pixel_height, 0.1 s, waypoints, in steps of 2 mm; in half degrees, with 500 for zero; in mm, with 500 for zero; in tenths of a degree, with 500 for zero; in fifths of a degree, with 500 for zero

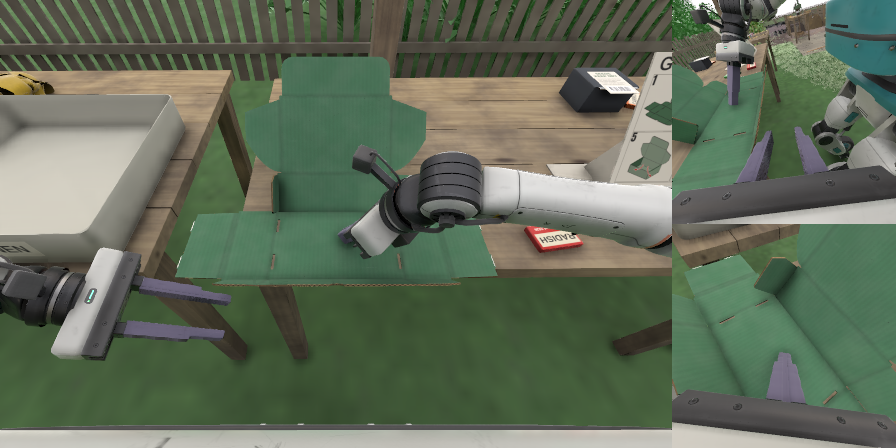R 21 443 311, -39 85 36, 66 -2 75, 0. L -175 426 152, 86 50 5, 0 9 -100, 40. Base. Head 0 53. Camera 1262, 0 80 61, 100 0 0

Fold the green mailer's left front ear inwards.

R347241401496499498500 L218313418499500499520 B500500500
